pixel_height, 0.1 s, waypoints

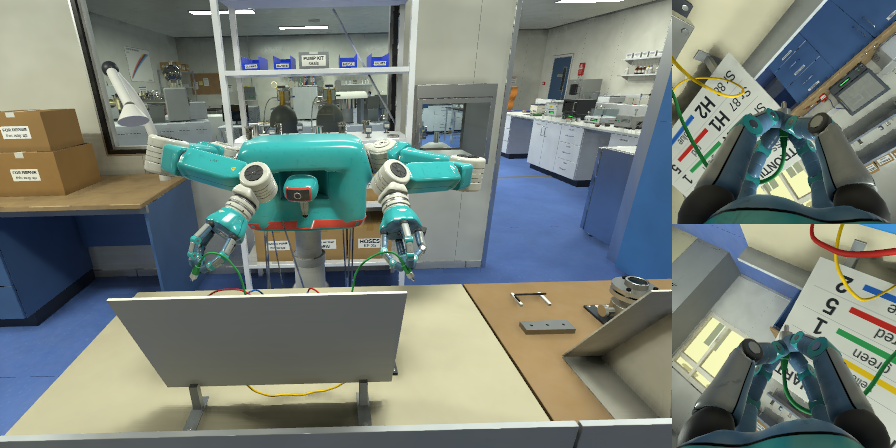R -273 323 629, -48 60 -64, 79 -3 -61, 3, tips 0 -1 120, 6 0 122, 0 15 121, -13 0 121. L 134 332 629, 7 61 -79, 100 -4 7, 4, tips 0 3 120, 5 0 123, 0 -14 121, -14 0 121. Base. Camera 582, -1 36 93, 100 2 0

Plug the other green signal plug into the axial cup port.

R218264249494509487497t500517487i470500475m500473481r526500481 L385265240503501517496t500483487i469500473m500525482r527500481
